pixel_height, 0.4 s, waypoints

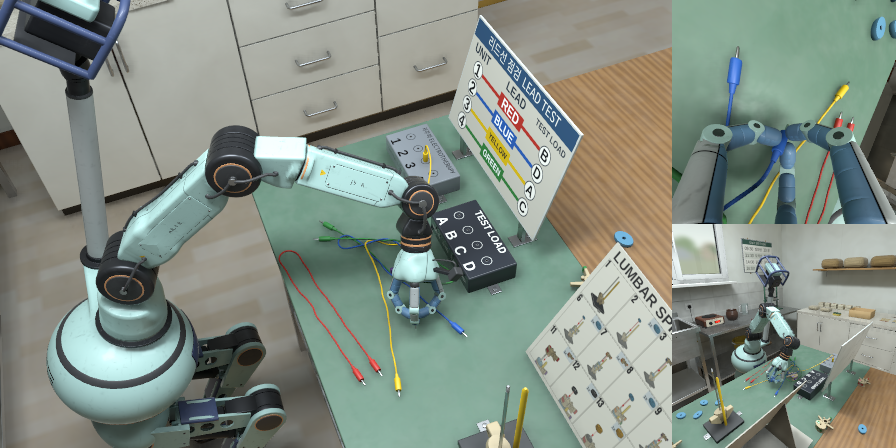R 31 1290 881, -6 85 -52, -91 -26 -32, 8, tips 0 -12 131, 9 6 140, -9 10 132. Base. Camera 1322, -7 74 66, 100 10 0

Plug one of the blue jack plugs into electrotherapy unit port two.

R415318032500499500492t500509493i493499497m512489487 B500500500
